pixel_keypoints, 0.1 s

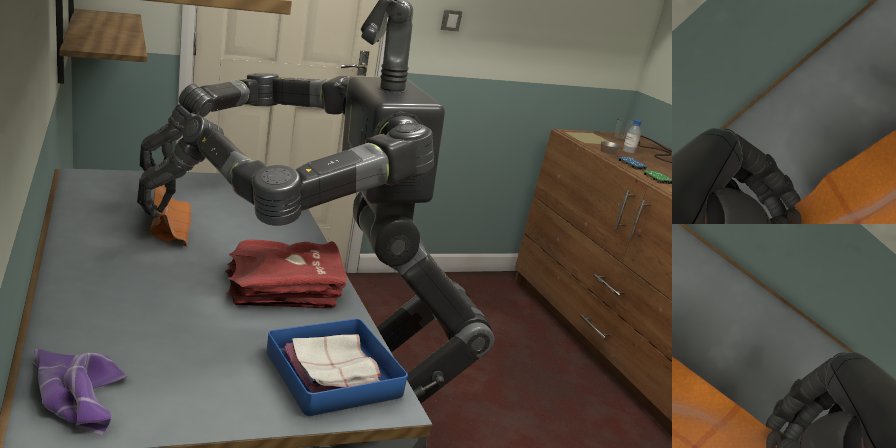R -475 -131 1885, -7 93 36, -96 4 -29, 0, tips 17 44 122, 22 57 126, 4 54 124, -12 50 121, -27 52 109. L -422 -37 1688, -9 89 46, 98 0 19, 0, tips 16 -43 122, 21 -57 125, 4 -57 125, -13 -52 122, -28 -55 109. Base. Camera 784, 13 -91 -40

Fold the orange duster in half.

R313367500320432501312433501t501512495i499489496m500496498r500500500l500500500 L313415501320483501312484501t501488495i499509497m500504498r500500500l500500500 B500500500
